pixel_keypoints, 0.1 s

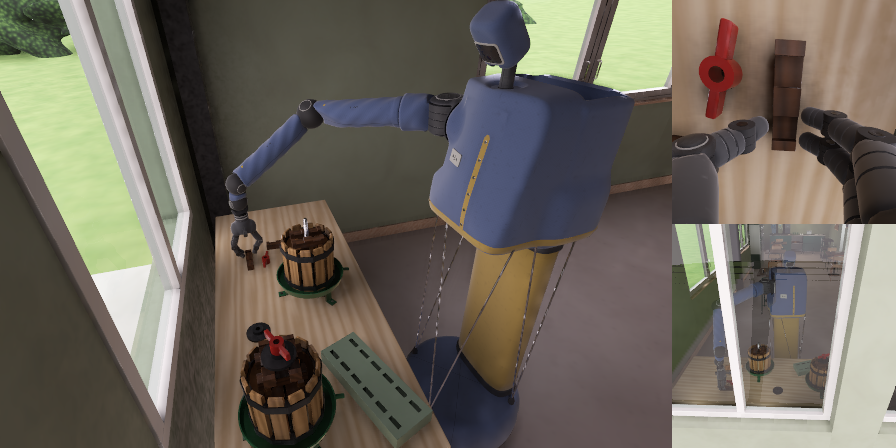R -412 127 1786, 4 85 53, -96 18 -21, 34, tips 0 -29 177, 15 28 178, -15 28 178. Base. Camera 1095, -4 -84 -54

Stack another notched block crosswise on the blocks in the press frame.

R408511504417541503408543505t500505500i500495500m500496500
